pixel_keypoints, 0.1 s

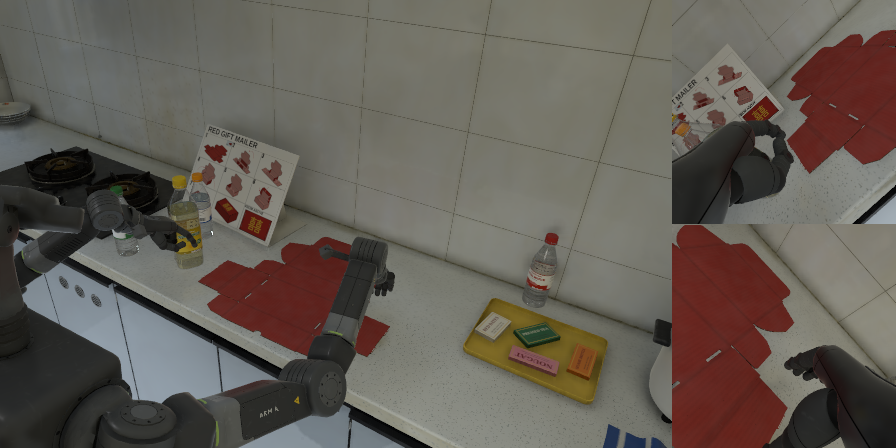R 77 194 1276, -6 89 45, 32 -41 85, 96, tips 15 -12 123, 21 106 124, 4 106 125, -13 107 122, -28 104 102. L -424 79 1336, 7 80 60, -67 48 -56, 0, tips 33 -78 95, 29 -110 121, 5 -40 64, -10 -38 58, -22 -38 54. Base. Camera 1702, 4 -86 -51

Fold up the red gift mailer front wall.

R534560507524641507536603507t500500500i500500500m500500500r500500500l500500500 L341493526350549527357542527i500500500m500500500r500500500l500500500 B500500500
